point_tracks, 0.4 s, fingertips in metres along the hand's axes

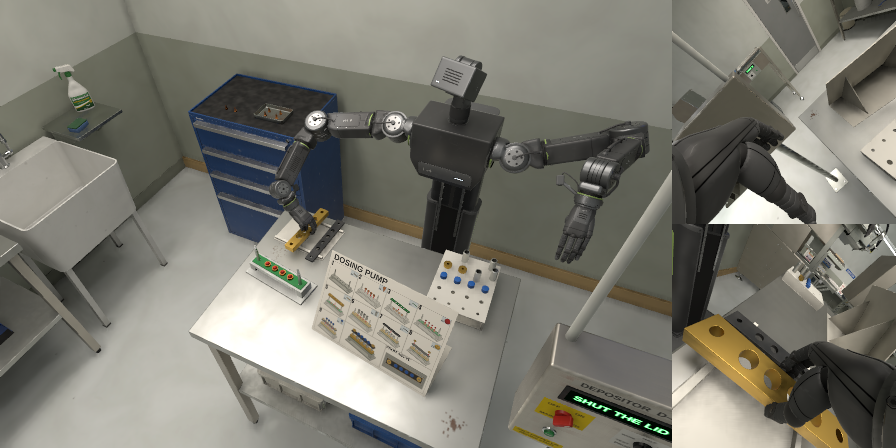R -113 19 1721, 7 69 72, 82 38 -43, 34, tips 12 15 105, 21 61 105, 5 62 105, -9 35 47, -18 35 43. L 601 54 1144, 6 69 72, 50 -65 58, 81, tips 13 10 103, 18 -89 104, 3 -90 105, -11 -90 102, -24 -88 86. Base. Camera 2197, -5 -69 -72
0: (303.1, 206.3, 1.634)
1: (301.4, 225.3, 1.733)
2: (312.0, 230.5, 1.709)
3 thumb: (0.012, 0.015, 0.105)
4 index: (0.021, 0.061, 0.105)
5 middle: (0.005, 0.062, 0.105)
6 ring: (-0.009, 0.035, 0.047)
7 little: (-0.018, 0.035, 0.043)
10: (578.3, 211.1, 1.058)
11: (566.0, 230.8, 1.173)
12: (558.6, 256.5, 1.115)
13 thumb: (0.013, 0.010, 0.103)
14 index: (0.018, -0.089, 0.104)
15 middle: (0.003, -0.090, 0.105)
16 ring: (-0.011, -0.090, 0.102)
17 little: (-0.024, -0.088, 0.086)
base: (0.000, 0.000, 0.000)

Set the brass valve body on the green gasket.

0: (299.8, 204.1, 1.586)
1: (300.6, 223.7, 1.683)
2: (306.8, 228.9, 1.662)
3 thumb: (0.017, 0.053, 0.090)
4 index: (0.018, 0.042, 0.099)
5 middle: (0.004, 0.043, 0.098)
10: (578.8, 211.0, 1.058)
11: (566.4, 230.8, 1.173)
12: (559.1, 256.4, 1.115)
